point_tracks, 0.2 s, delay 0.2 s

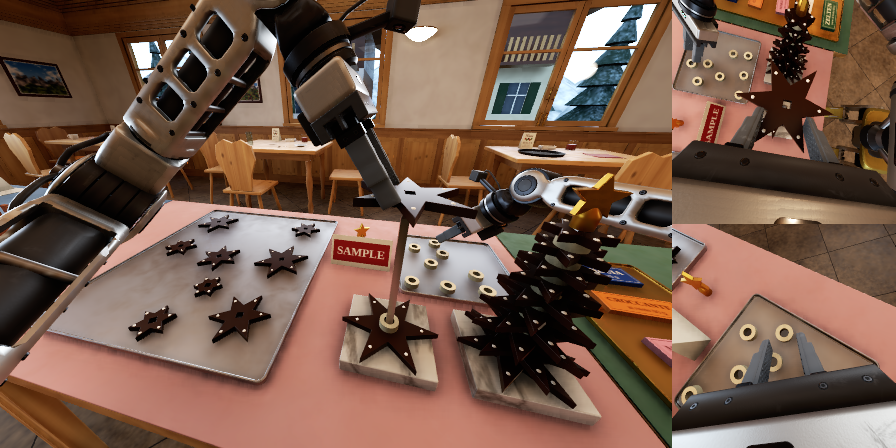R 281 29 565, -34 44 83, 85 -24 47, 35. L 58 -43 254, 53 80 27, -23 44 -87, 56. Base. Camera 1131, 0 -89 -45
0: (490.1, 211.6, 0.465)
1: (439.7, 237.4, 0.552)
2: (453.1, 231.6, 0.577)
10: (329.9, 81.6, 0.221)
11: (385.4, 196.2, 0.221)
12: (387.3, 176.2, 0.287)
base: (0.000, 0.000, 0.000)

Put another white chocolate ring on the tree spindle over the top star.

0: (474.4, 219.7, 0.496)
1: (429.0, 242.8, 0.583)
2: (442.1, 237.1, 0.609)
10: (329.5, 116.3, 0.235)
11: (382.0, 222.0, 0.239)
12: (384.1, 200.3, 0.297)
